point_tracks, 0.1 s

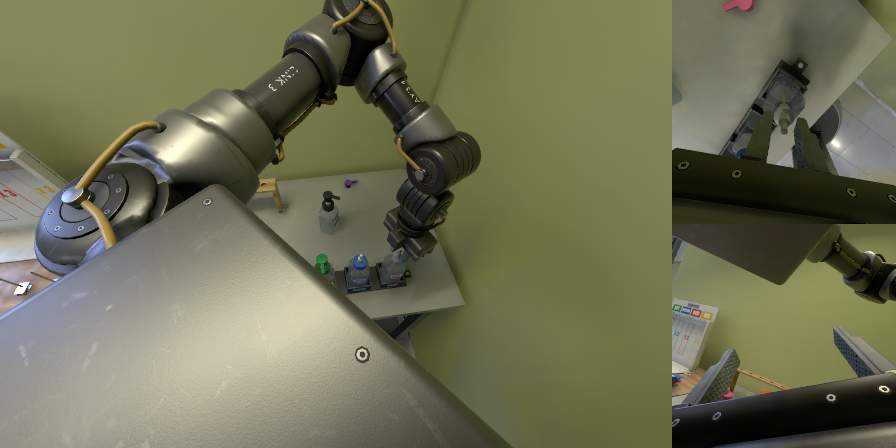R -55 143 438, -53 -85 -4, 83 -51 -23, 110. L 155 70 615, 0 55 83, 51 72 -48, 26. Base. Head 43 56. Camera 707, 0 -55 -83
0: (339.6, 362.9, 0.443)
1: (274.0, 321.3, 0.453)
2: (334.3, 289.0, 0.423)
10: (410.8, 224.8, 0.516)
11: (404.6, 259.2, 0.604)
12: (392.8, 244.7, 0.626)
base: (0.000, 0.000, 0.000)
head: (0.749, 0.984)

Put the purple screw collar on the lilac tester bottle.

0: (339.4, 363.0, 0.443)
1: (273.8, 321.5, 0.453)
2: (334.1, 289.1, 0.423)
10: (417.0, 212.5, 0.482)
11: (409.3, 250.4, 0.572)
12: (396.3, 235.6, 0.593)
head: (0.748, 0.984)
